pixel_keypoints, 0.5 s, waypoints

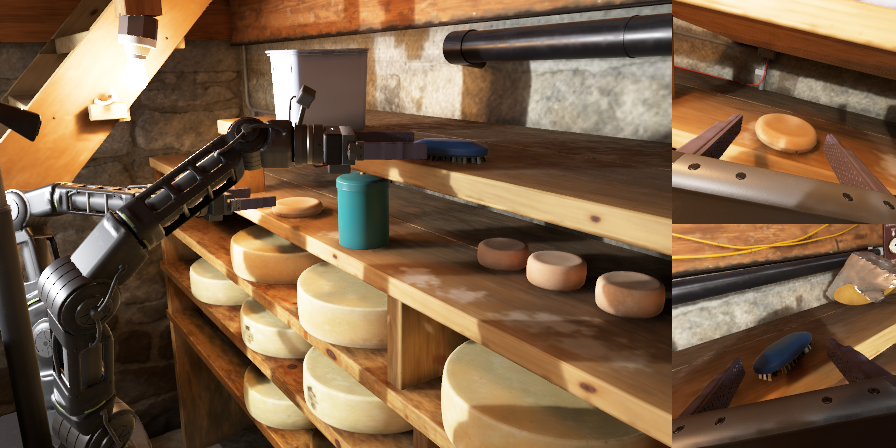R 123 -127 968, 100 0 4, 4 27 -96, 110. L -189 -65 1454, 80 -10 60, 60 20 -77, 110. Camera 1751, -3 -96 -27

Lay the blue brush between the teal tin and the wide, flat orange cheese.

R528382483595374484612392482 L376464500435465500408452500
